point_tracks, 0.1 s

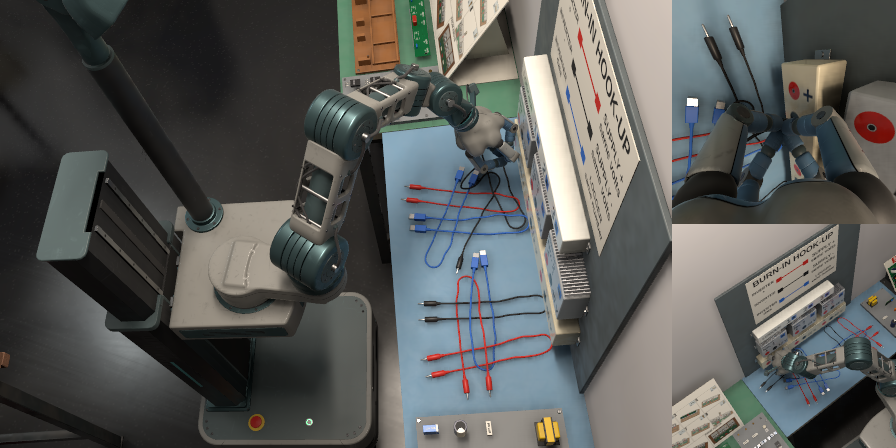R 372 -149 1484, 66 40 64, 48 44 -76, 5, tips 0 -15 152, 8 0 150, 0 9 150, -12 0 152. Base. Camera 1377, -16 -47 -87
0: (476.1, 128.3, 1.407)
1: (501.2, 152.9, 1.493)
2: (508.8, 157.0, 1.474)
3: (0.000, -0.015, 0.152)
4: (0.008, 0.000, 0.150)
5: (0.000, 0.009, 0.150)
6: (-0.012, 0.000, 0.152)
base: (0.000, 0.000, 0.000)

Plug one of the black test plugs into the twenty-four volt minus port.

0: (477.2, 126.7, 1.403)
1: (503.0, 151.6, 1.487)
2: (509.2, 154.9, 1.472)
3: (0.000, 0.003, 0.141)
4: (-0.016, 0.000, 0.130)
5: (0.000, -0.015, 0.130)
6: (0.018, 0.000, 0.128)
